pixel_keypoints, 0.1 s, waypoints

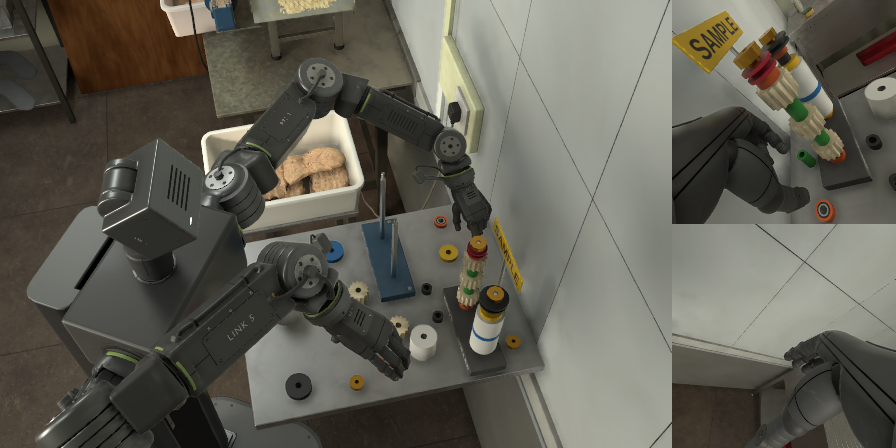R 47 174 1047, 4 59 81, 94 26 -24, 81, tips 13 -10 103, 18 89 104, 3 90 105, -11 90 102, -24 88 86. L 276 22 1584, 5 69 72, -51 -60 61, 26, tips 12 -13 105, 13 -66 105, 5 -37 62, -8 -34 55, -17 -33 50. Base. Camera 1476, -4 -59 -81

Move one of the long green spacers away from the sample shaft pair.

R531620500498668500565700500 L647478515635527513650547513t500500500i500500500m500500499r499499500l499500501 B500500500
